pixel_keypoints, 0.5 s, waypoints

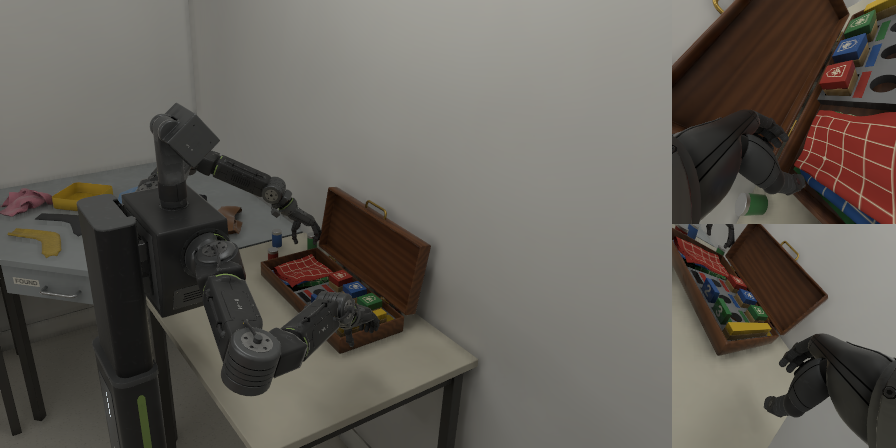R 52 270 1552, 9 81 57, 52 -53 67, 43, tips 12 12 104, 18 67 105, 3 68 105, -11 68 102, -24 69 92. L -100 56 2087, 0 91 42, -100 1 -2, 48, tips 12 -9 104, 18 -69 105, 3 -70 105, -10 -70 102, -23 -71 92. Base. Camera 1048, 2 -91 -42

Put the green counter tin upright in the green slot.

R516609500515674502526652499t500500500i500500500m500500500r500500500 L467456555456502557478505551t500502500i500498500m500497500r500498500l500498500 B500500500
